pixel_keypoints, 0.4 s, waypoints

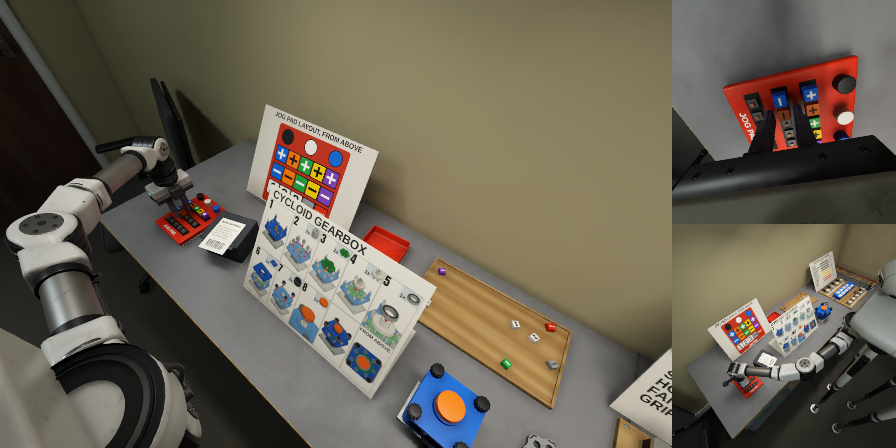R -480 -42 946, -2 68 74, 64 -56 53, 25. Base. Camera 727, 2 -67 -74

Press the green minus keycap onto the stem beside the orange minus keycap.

R345394419352454423369441430 B500500500
